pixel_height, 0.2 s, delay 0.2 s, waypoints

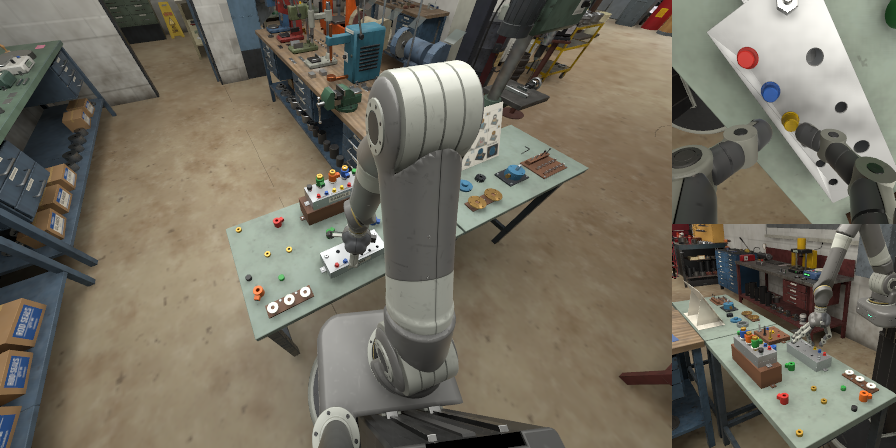R 70 770 418, 0 100 4, 13 -4 99, 21, tips 0 -23 176, 30 125 157, 0 21 178, -30 125 157. Base. Camera 866, 0 81 59, 100 0 0

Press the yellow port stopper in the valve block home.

R352257085t500500500i500500500m500500500r500500501 B501500500
